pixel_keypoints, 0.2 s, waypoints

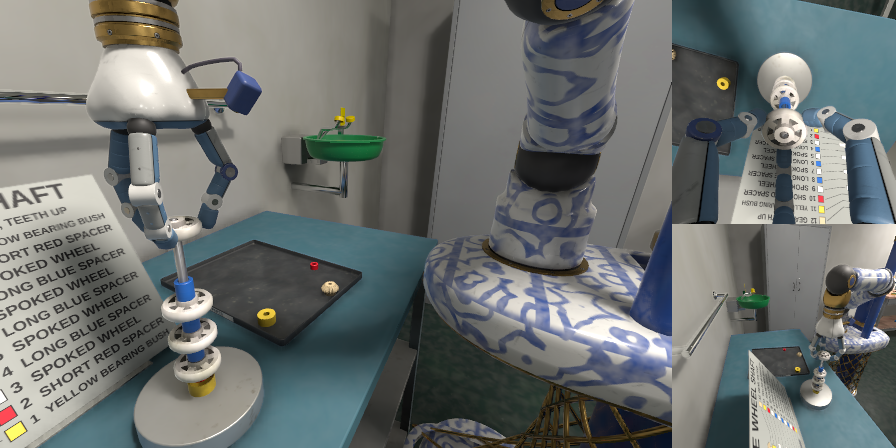R -157 -1 304, 0 94 34, -73 23 -64, 43, tips 0 -29 146, 25 15 146, -27 16 146. Base. Camera 338, 1 -94 -34

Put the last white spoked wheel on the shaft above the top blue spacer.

R314302503364493488311510519t500515495i482488492m520490492 B500500500
